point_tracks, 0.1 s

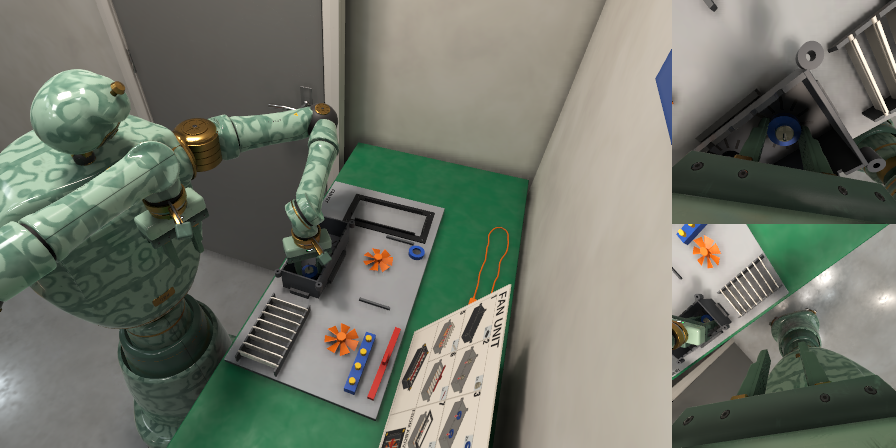R -285 56 830, 1 70 71, -68 53 -51, 40. L -69 121 1126, 1 70 71, -95 23 -21, 41. Camera 918, -1 -71 -71
0: (167.9, 206.2, 0.745)
1: (199.2, 243.4, 0.845)
2: (172.3, 261.0, 0.815)
10: (305.8, 238.2, 1.041)
11: (296.9, 272.5, 1.120)
12: (319.7, 266.6, 1.133)

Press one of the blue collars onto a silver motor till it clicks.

0: (167.7, 206.0, 0.745)
1: (199.0, 243.3, 0.845)
2: (172.1, 260.9, 0.815)
10: (305.7, 236.9, 1.038)
11: (298.6, 270.8, 1.118)
12: (317.7, 266.0, 1.129)
